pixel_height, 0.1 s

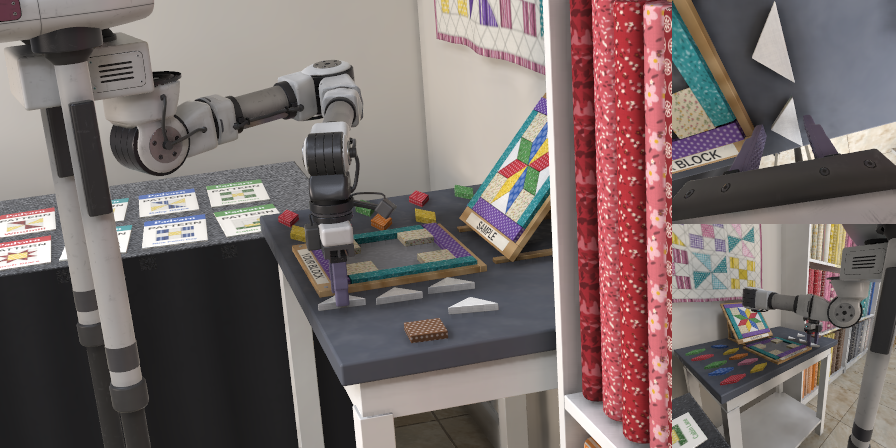R -49 598 1661, 0 100 0, 11 0 -99, 53. Base. Camera 619, -3 28 96, 100 9 0

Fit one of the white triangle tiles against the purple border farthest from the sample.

R339290021500500500482 B500500500
